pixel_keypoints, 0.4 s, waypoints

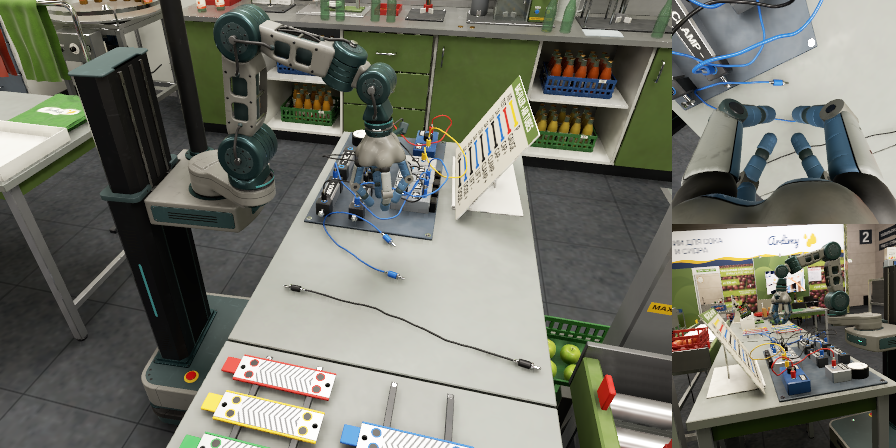R 106 -60 1074, 9 84 53, 12 52 -84, 37, tips 0 -28 157, 28 0 157, 0 28 157, -28 0 158. Base. Camera 1584, -1 -81 -59

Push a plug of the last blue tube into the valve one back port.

R548419527544477527545496535t500501500i500500500m500500500r500500500
